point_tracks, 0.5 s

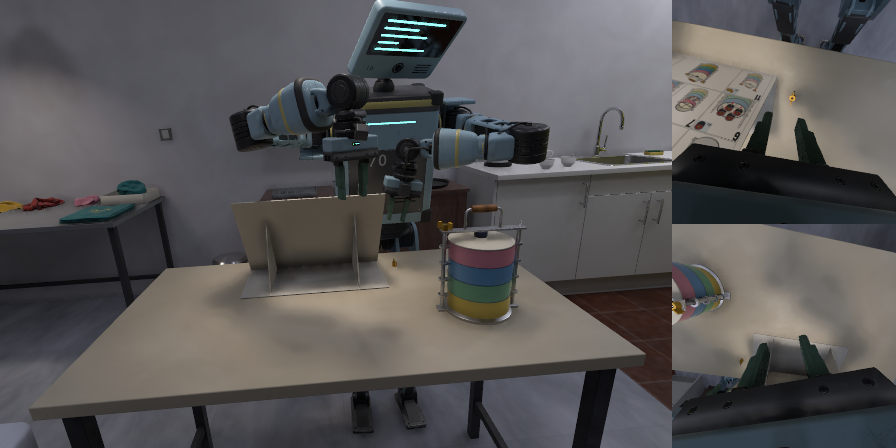R 37 -70 779, 6 95 29, -90 18 -41, 42. L 188 -22 1098, -14 94 30, 99 13 7, 32. Base. Camera 1287, -5 -96 -29
0: (349.2, 135.8, 0.744)
1: (363.6, 189.4, 0.792)
2: (339.1, 193.4, 0.766)
10: (402.8, 178.1, 1.062)
11: (403.3, 216.9, 1.099)
12: (386.9, 214.8, 1.096)
base: (0.000, 0.000, 0.000)

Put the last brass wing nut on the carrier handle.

0: (349.1, 135.8, 0.744)
1: (363.5, 189.4, 0.792)
2: (339.1, 193.4, 0.766)
10: (401.9, 197.8, 1.078)
11: (402.3, 235.5, 1.114)
12: (386.2, 233.3, 1.111)
